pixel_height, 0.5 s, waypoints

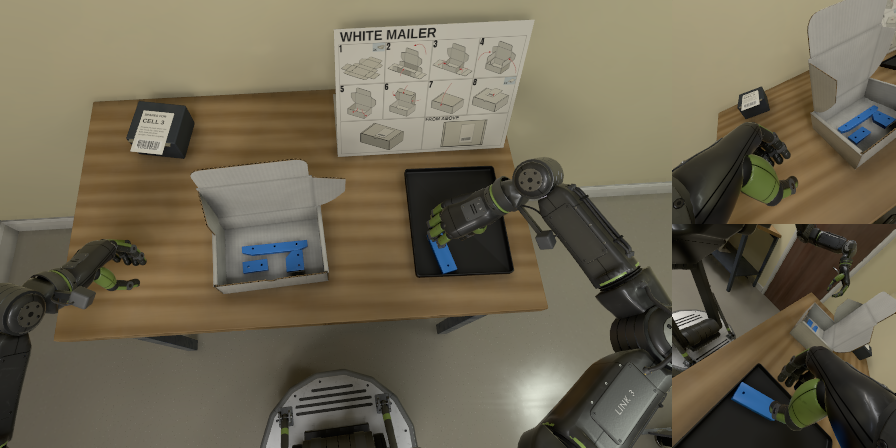R 242 830 283, 0 100 0, -96 0 -27, 29, tips 15 25 124, 21 69 126, 4 69 125, -13 69 121, -28 71 109. L -386 798 205, 34 94 -1, -4 1 -100, 26, tips 15 -26 124, 21 -67 125, 4 -67 126, -12 -67 121, -27 -70 109. Base. Camera 938, 0 93 36, 100 0 0

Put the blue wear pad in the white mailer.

R454238107500496500501t500500500i500500500m500500500r500500500l500499500 L135270141500500500501t500500500i500500500m500500500r500500500l499499500 B500500500
